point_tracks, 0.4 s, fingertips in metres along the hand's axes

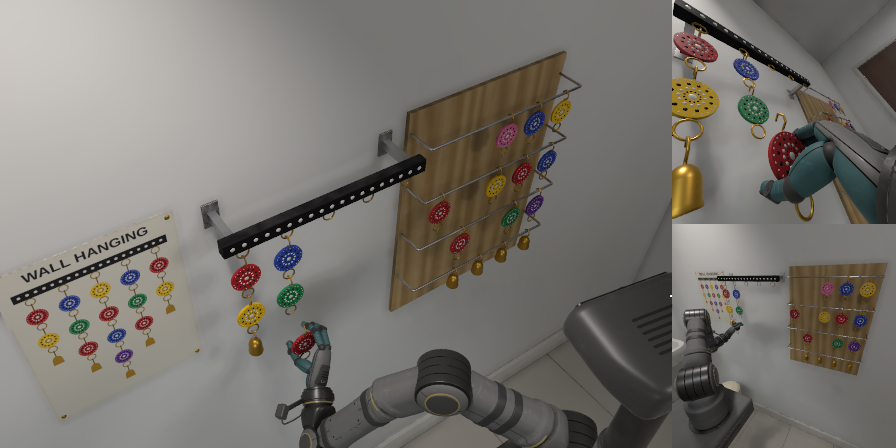R -74 224 1366, -55 -57 61, 64 -76 -14, 37, tips 13 12 104, 18 62 105, 3 61 105. Base. Camera 2167, 1 -72 -69
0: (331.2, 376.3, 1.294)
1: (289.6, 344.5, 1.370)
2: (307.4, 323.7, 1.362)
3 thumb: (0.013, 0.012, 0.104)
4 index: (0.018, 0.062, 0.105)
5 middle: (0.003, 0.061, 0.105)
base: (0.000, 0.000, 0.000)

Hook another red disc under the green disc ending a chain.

0: (321.4, 364.2, 1.310)
1: (284.2, 330.4, 1.387)
2: (297.2, 315.4, 1.381)
3 thumb: (0.013, 0.015, 0.104)
4 index: (0.018, 0.059, 0.105)
